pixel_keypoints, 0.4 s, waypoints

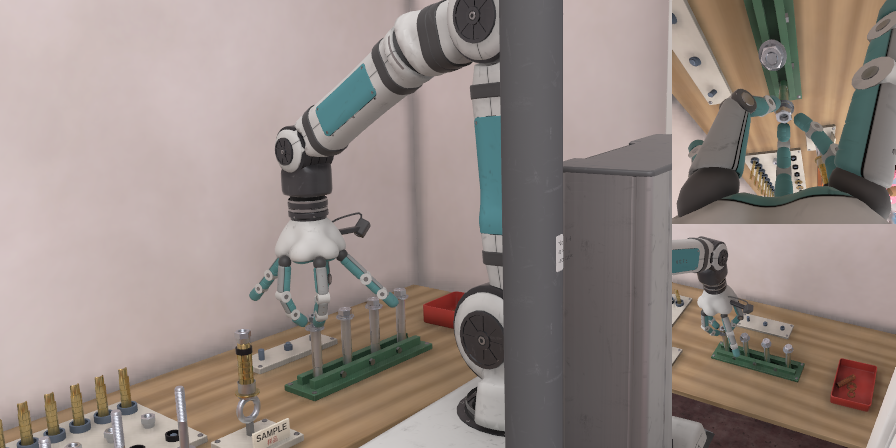R -33 136 1302, 5 98 20, -32 20 -92, 26, tips 0 -21 147, 113 -37 129, 13 17 146, -13 17 147, -113 -37 129. Camera 1337, -5 -98 -20

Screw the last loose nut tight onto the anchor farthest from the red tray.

R473516500473627495483635504t500505500i500500500m497496500r504495500l500500500
